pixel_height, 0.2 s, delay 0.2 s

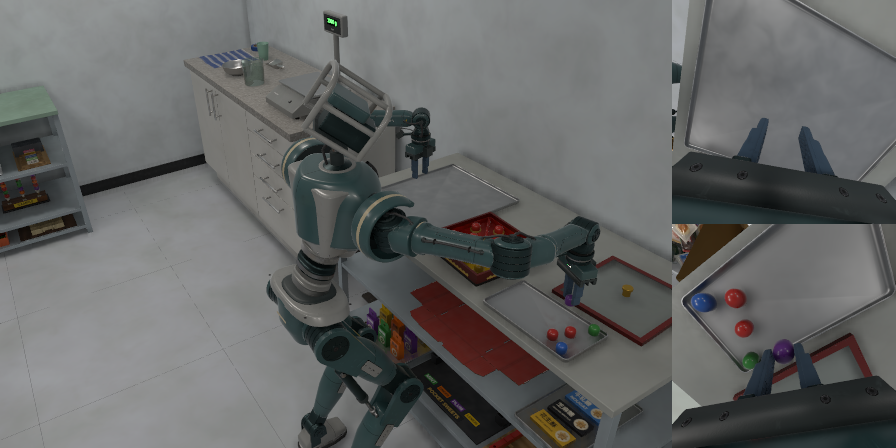R 589 1038 1286, 1 100 -1, -23 2 97, 28. L 260 986 1961, 1 100 0, 75 -1 66, 43. Base. Camera 1118, -2 52 85, 100 5 0

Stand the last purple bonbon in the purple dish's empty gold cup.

R539278083500481500497 L419172132 B500500500
